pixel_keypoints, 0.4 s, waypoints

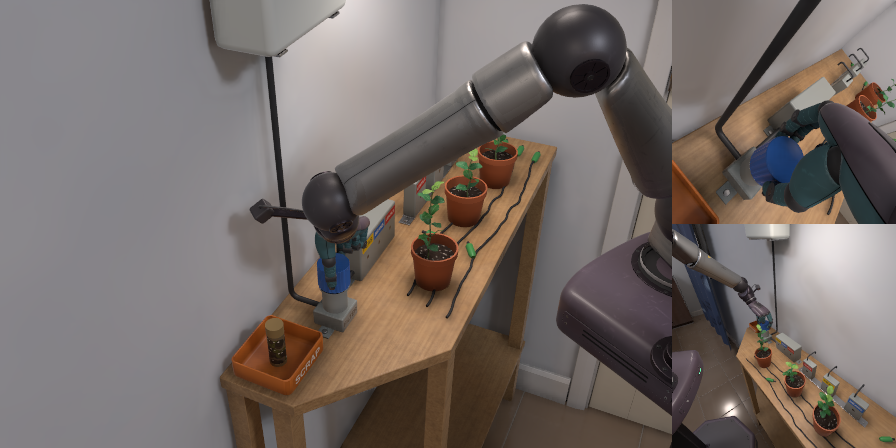R -4 71 1161, 3 81 59, 10 -59 80, 45, tips 15 15 125, 24 76 126, 7 75 125, -10 43 56, -22 41 51. Camera 851, -4 -81 -59

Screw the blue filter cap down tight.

R493472499500589493494541504t500493500i500510500m500509500r500498502l500499502
